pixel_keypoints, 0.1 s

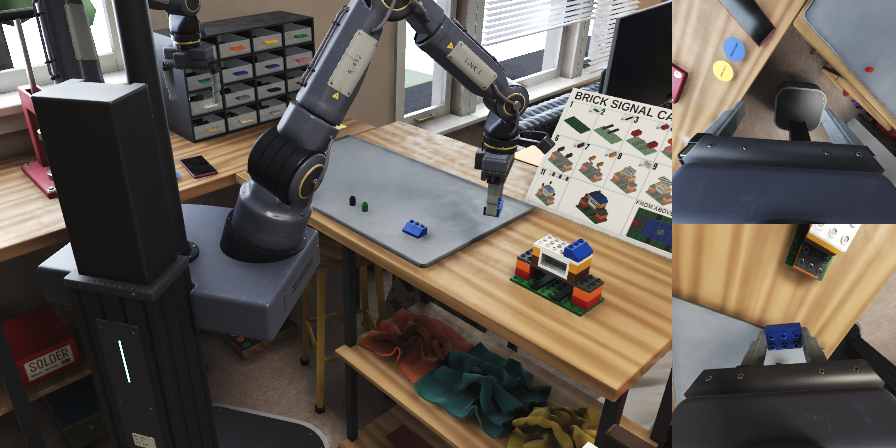R 327 -42 1257, 3 88 48, -40 45 -80, 46. L -348 -315 1497, 2 88 48, 96 12 -27, 110. Base. Camera 700, -3 -88 -48

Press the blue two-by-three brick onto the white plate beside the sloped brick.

R681392471678466468669483476 L352234500382311500336306500 B500500500
